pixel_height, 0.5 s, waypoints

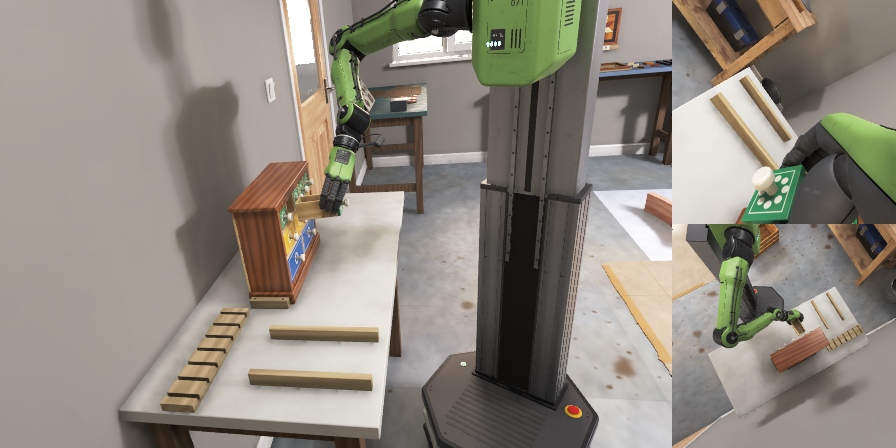R -51 432 1043, -36 93 2, -11 -2 -99, 46, tips 15 15 124, 20 76 125, 4 76 125, -12 76 122. Base. Camera 663, -5 42 91, 99 11 0

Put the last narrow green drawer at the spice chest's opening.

R328202233503503501486t500536490i500480495m501489497r500495499 B500500500
